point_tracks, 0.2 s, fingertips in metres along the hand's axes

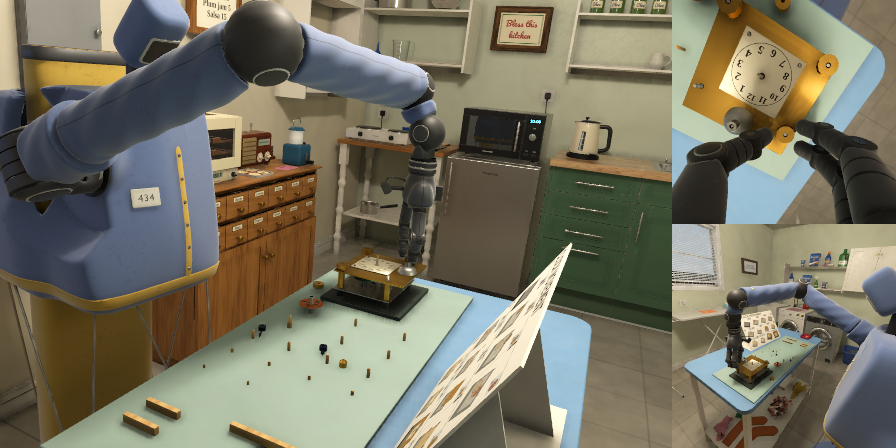R 167 61 1203, -9 96 27, 1 -27 96, 28, tips 0 -26 177, 15 24 178, -15 24 178. Base. Camera 472, 8 -96 -26
0: (417.2, 198.1, 1.171)
1: (411.5, 254.0, 1.180)
2: (408.9, 247.2, 1.226)
3 thumb: (0.000, -0.026, 0.177)
4 index: (0.015, 0.024, 0.178)
5 middle: (-0.015, 0.024, 0.178)
base: (0.000, 0.000, 0.000)

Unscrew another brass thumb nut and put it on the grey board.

0: (416.5, 198.0, 1.171)
1: (406.8, 253.2, 1.182)
2: (412.5, 247.6, 1.225)
5 middle: (-0.015, 0.025, 0.178)
